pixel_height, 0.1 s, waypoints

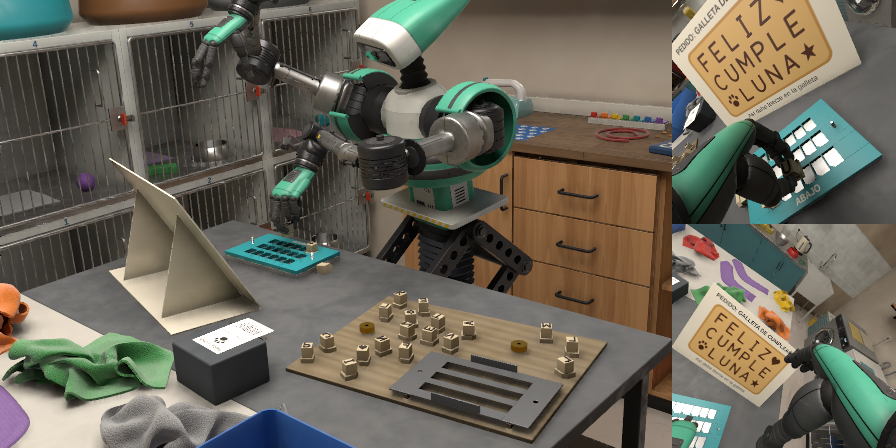R -256 243 1795, 0 100 0, -83 0 -56, 96, tips 15 -12 123, 21 106 124, 4 106 125, -13 107 122, -28 104 102. L -149 593 1793, 0 100 0, 71 0 70, 15, tips 15 -31 124, 24 -61 125, 6 -61 125, -10 -42 56, -22 -41 51. Base. Camera 667, -2 32 95, 100 6 0

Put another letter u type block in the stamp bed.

R227077425500500500500 L287225072499494500485t502485495i499508498m500508497r500500500l501501501 B500500500
